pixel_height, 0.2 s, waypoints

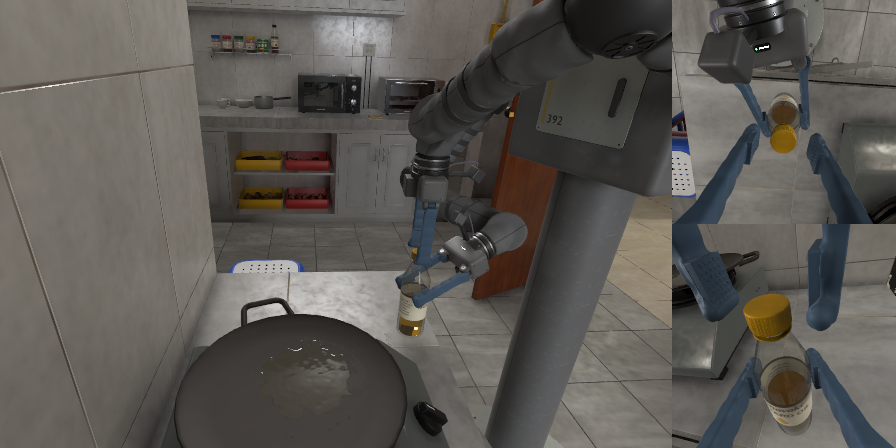R 174 457 689, -85 42 -31, -35 0 94, 52. L 181 360 692, 0 100 0, -3 0 -100, 60. Camera 569, 1 41 91, 100 -3 0

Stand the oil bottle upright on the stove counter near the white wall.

R405283123499500500495 L419230265505500514500
